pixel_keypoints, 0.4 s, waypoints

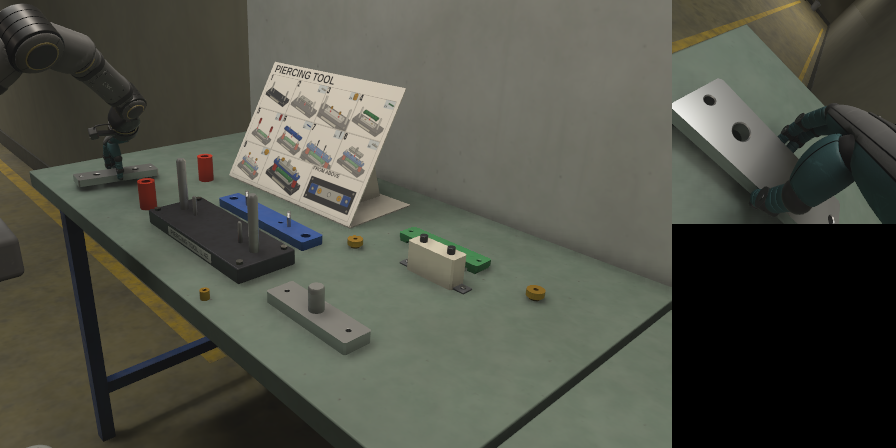R -523 -125 1450, -3 92 40, -57 -34 74, 46, tips 13 9 105, 20 68 105, 6 68 105. Base. Camera 500, 2 -92 -40

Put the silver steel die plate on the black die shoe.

R286312441293397444292388442t502525495i499487498m500486496 B500500500
